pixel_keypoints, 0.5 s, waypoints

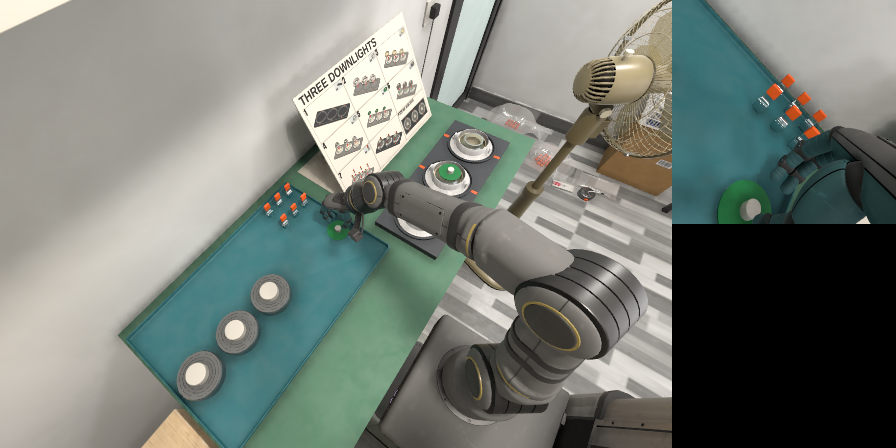R 3 -7 742, 5 52 86, -80 -49 34, 28, tips 13 19 104, 20 60 105, 5 59 105. Base. Camera 688, -5 -51 -86

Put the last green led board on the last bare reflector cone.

R498461541508511537493496536t500499500i500500500m500499500 B500500500
